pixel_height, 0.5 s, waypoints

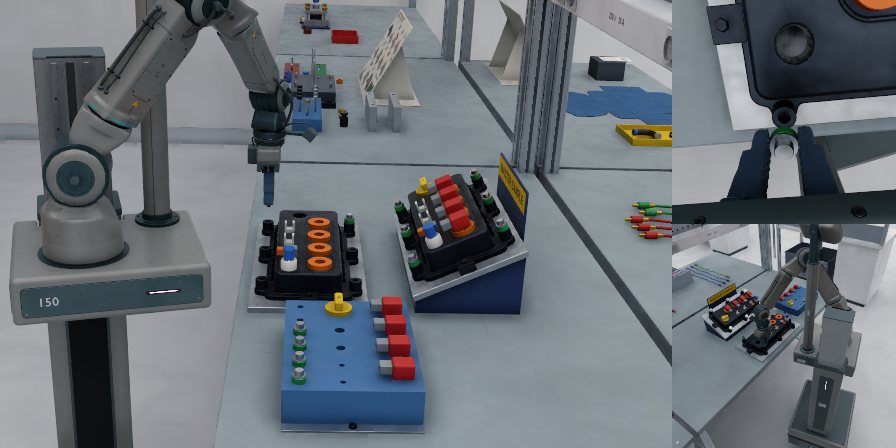R -123 682 1925, -1 100 0, 2 0 -100, 20. Base. Camera 780, 1 36 93, 100 -3 0

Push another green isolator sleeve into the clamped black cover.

R267202083500500500489
